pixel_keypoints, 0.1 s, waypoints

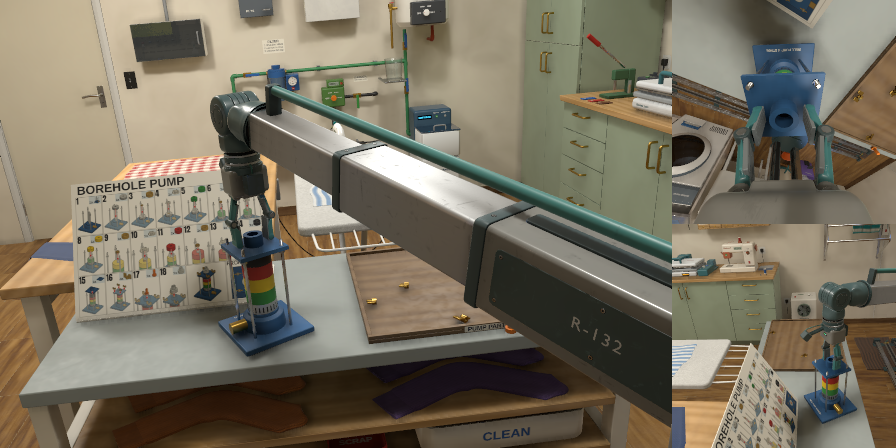R -155 22 1075, 8 94 35, 84 -25 48, 49. Camera 581, -8 -93 -35

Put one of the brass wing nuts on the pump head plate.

R408415497399515498433502497
